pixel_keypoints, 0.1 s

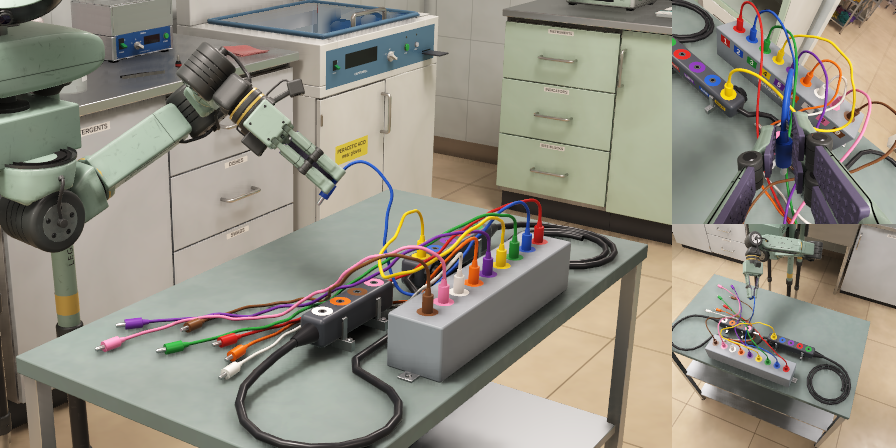R -12 -73 1719, 76 65 2, 1 2 -100, 14. Base. Camera 1576, 1 -94 -33

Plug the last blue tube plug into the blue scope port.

R453355508519416504519415513 B500500500
